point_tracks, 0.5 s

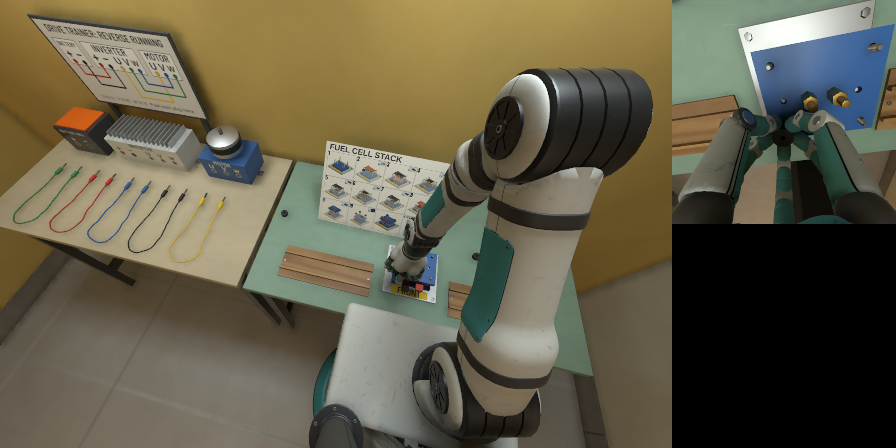R 207 149 868, -1 51 86, 22 84 -50, 20, tips 0 -19 145, 16 -5 145, 10 14 145, -11 15 146, -18 -7 145. Base. Camera 909, 0 -51 -86
0: (409.2, 254.3, 0.765)
1: (398.1, 264.3, 0.878)
2: (402.3, 276.0, 0.858)
3: (0.000, -0.019, 0.145)
4: (0.016, -0.005, 0.145)
5: (0.010, 0.014, 0.145)
6: (-0.011, 0.015, 0.146)
7: (-0.018, -0.007, 0.145)
base: (0.000, 0.000, 0.000)

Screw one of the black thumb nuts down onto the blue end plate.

0: (411.5, 250.2, 0.743)
1: (399.7, 260.8, 0.857)
2: (404.3, 273.1, 0.836)
4: (0.015, -0.005, 0.144)
5: (0.011, 0.014, 0.145)
6: (-0.010, 0.015, 0.146)
7: (-0.019, -0.007, 0.145)
